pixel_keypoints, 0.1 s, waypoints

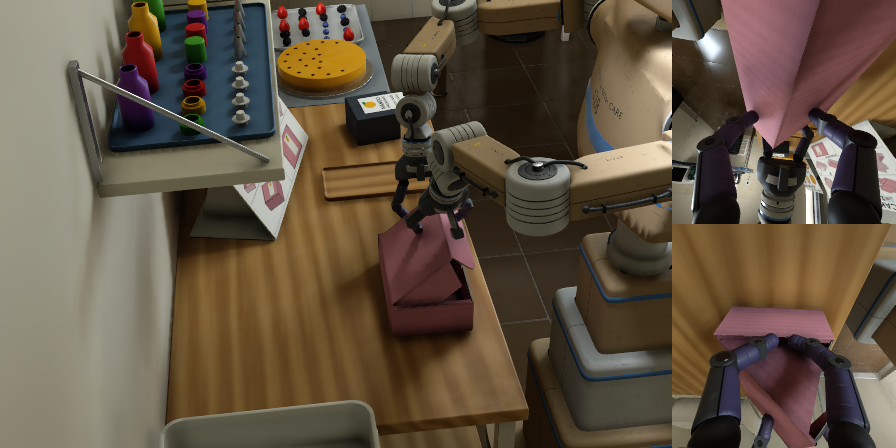R 170 -1 1948, 7 94 34, 100 -8 3, 10, tips 0 -14 144, 0 12 144. L 192 -2 1835, 0 39 92, -95 28 -12, 58, tips 0 37 146, 0 -38 146. Base. Camera 1237, -6 -81 -59

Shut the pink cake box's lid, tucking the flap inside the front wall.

R580415501570502501596498501t500486505i500513504 L606458500581505500617489500t500496500i500506500 B500500500
